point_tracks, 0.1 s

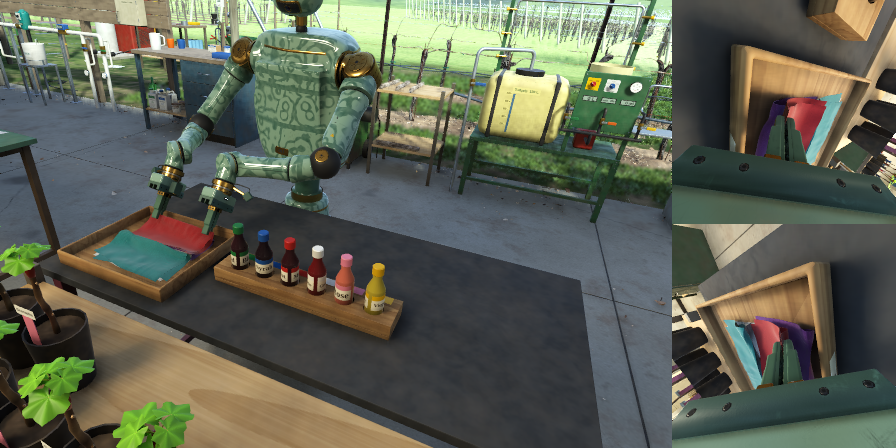R -557 -28 1288, -29 95 -10, 31 19 93, 2. L -379 20 1219, -30 95 -11, -31 -20 -93, 2. Base. Camera 666, 5 -88 -48
0: (169.2, 177.8, 1.300)
1: (153.8, 213.2, 1.278)
2: (158.8, 214.7, 1.299)
10: (219.9, 191.7, 1.232)
11: (204.2, 229.2, 1.209)
12: (208.6, 230.6, 1.230)
base: (0.000, 0.000, 0.000)

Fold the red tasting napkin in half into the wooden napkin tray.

0: (169.4, 177.9, 1.301)
1: (154.2, 213.3, 1.280)
2: (158.7, 214.7, 1.298)
10: (220.5, 191.9, 1.235)
11: (204.9, 229.3, 1.213)
12: (208.9, 230.6, 1.231)
